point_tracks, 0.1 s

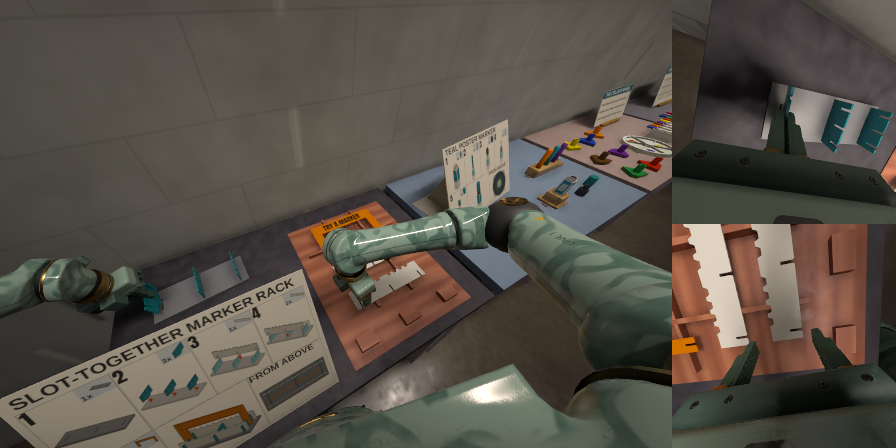R 56 172 594, 18 59 79, 53 62 -58, 74. L -506 192 600, 8 43 90, 82 -55 18, 2. Base. Camera 629, 0 -69 -73
0: (350.7, 268.6, 0.499)
1: (346.3, 274.7, 0.621)
2: (366.9, 302.6, 0.567)
10: (99.6, 287.2, 0.491)
11: (149.8, 292.1, 0.602)
12: (141.7, 297.2, 0.598)
base: (0.000, 0.000, 0.000)

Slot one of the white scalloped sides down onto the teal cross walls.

0: (349.6, 269.0, 0.501)
1: (348.4, 274.4, 0.624)
2: (367.7, 302.9, 0.567)
10: (99.5, 287.2, 0.491)
11: (149.4, 292.5, 0.601)
12: (142.1, 297.0, 0.597)
